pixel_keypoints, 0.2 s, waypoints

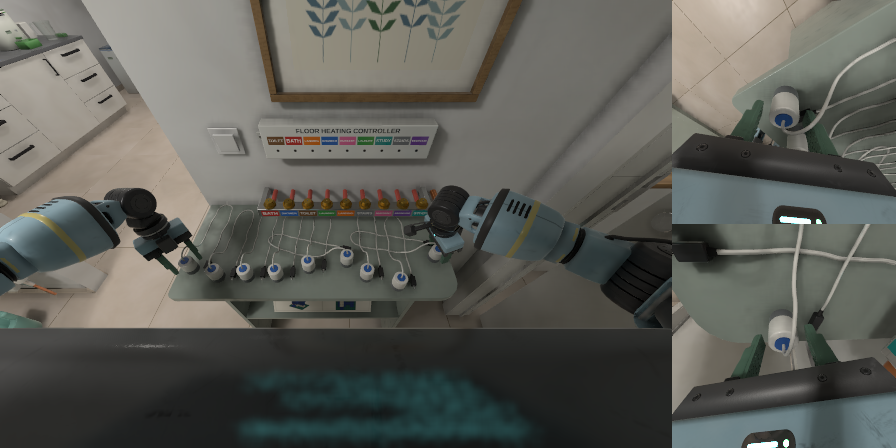R 305 78 666, 25 57 78, -24 -75 62, 56. L -427 110 639, 18 75 63, 70 -55 46, 56. Base. Head 0 51. Camera 604, 0 -63 -77

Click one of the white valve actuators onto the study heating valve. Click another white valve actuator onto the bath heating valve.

R605507514603548531596534493 L324514514359553498346565527 B500500500 E500499
